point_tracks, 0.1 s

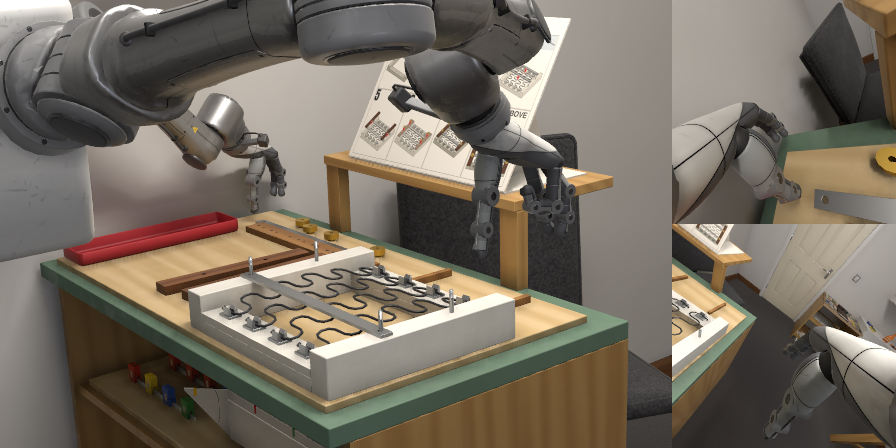R 203 12 1266, 5 96 26, 82 -19 54, 104, tips 9 -10 133, 26 112 135, 7 113 135, -11 43 72. L -140 -54 2270, 11 92 38, -40 39 -83, 75, tips 11 -6 134, 26 -96 136, 7 -97 135, -11 -43 71. Base. Camera 592, -5 -96 -26
0: (514.1, 129.2, 1.234)
1: (473.7, 244.8, 1.232)
2: (553.8, 223.3, 1.299)
3: (0.009, -0.010, 0.133)
4: (0.026, 0.112, 0.135)
5: (0.007, 0.113, 0.135)
6: (-0.011, 0.043, 0.072)
10: (258.2, 140.5, 2.224)
11: (255.1, 205.4, 2.231)
12: (276.4, 188.1, 2.309)
13: (0.011, -0.006, 0.134)
14: (0.026, -0.096, 0.136)
15: (0.007, -0.097, 0.135)
16: (-0.011, -0.043, 0.071)
base: (0.000, 0.000, 0.000)

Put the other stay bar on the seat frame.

0: (513.9, 129.1, 1.234)
1: (473.6, 244.8, 1.232)
2: (553.6, 223.2, 1.299)
10: (258.9, 147.2, 2.223)
11: (256.2, 212.0, 2.231)
12: (277.1, 194.3, 2.309)
14: (0.026, -0.096, 0.135)
15: (0.007, -0.096, 0.135)
